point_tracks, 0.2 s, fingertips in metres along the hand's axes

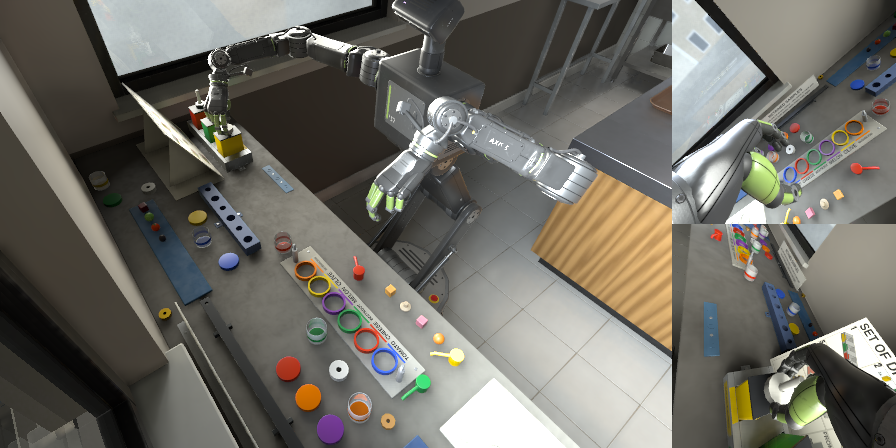R -391 -344 1443, -1 68 74, -8 73 -67, 39, tips 13 19 124, 24 73 125, 6 73 125, -10 40 59, -21 40 54. L 115 -37 878, 1 68 73, 83 -41 37, 58, tips 15 -11 124, 24 -83 125, 7 -83 125, -10 -40 66, -22 -39 60. Base. Camera 962, 1 -68 -73
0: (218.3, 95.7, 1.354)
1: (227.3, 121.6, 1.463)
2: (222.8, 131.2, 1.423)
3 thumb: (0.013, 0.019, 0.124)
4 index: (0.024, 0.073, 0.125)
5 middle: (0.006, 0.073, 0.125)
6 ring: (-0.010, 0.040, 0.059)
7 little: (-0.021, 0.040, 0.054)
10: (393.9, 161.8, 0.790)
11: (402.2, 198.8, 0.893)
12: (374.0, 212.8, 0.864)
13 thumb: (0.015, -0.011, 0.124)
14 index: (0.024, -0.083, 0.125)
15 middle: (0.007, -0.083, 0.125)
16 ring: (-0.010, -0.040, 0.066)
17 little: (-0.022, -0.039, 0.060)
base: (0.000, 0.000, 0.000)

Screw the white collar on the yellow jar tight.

0: (218.7, 95.8, 1.354)
1: (229.0, 123.2, 1.457)
2: (221.6, 129.6, 1.430)
3 thumb: (0.017, 0.046, 0.117)
4 index: (0.023, 0.060, 0.122)
5 middle: (0.006, 0.061, 0.121)
6 ring: (-0.010, 0.041, 0.057)
7 little: (-0.021, 0.041, 0.053)
10: (394.2, 161.6, 0.790)
11: (402.4, 198.6, 0.893)
12: (374.2, 212.6, 0.864)
15 middle: (0.007, -0.082, 0.125)
17 little: (-0.021, -0.039, 0.060)
